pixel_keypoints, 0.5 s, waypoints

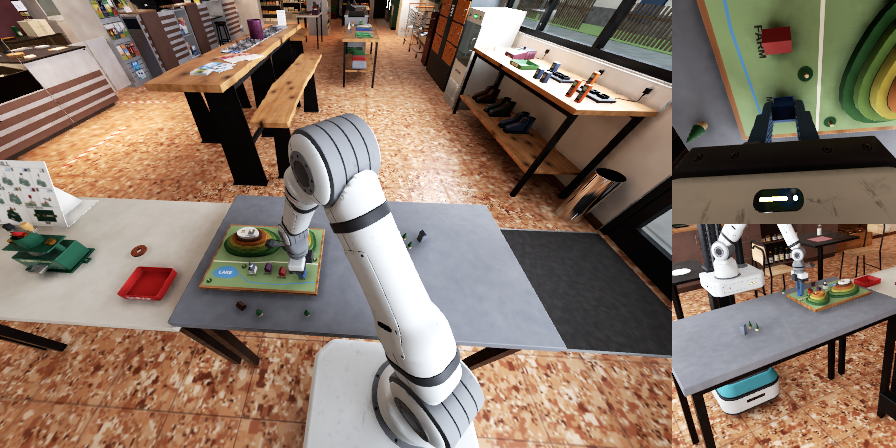R -120 167 798, 0 67 74, 6 -74 67, 25. Base. Camera 746, 0 -67 -74

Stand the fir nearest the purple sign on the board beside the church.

R461536490464577486467556495 B500500500
